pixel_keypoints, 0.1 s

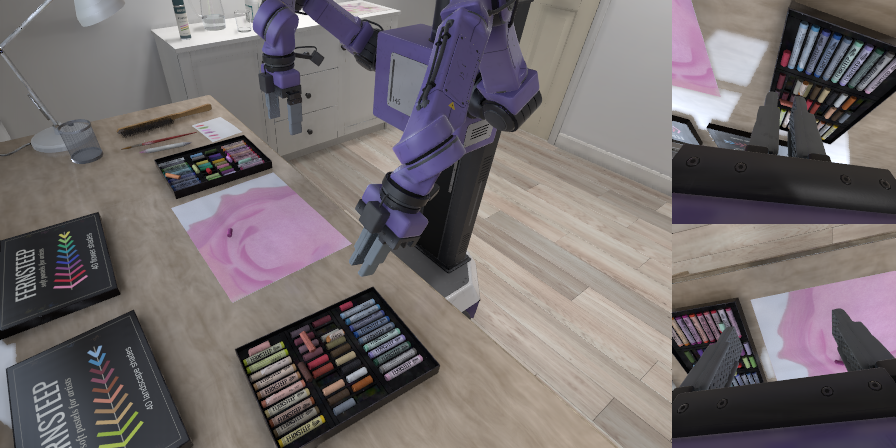R -121 -244 932, 0 77 64, 57 52 -63, 94. L 44 62 631, -38 77 51, 54 63 -56, 15. Camera 581, 0 -77 -64

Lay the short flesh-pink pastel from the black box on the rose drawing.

R443267500 L530511497490607474478581473
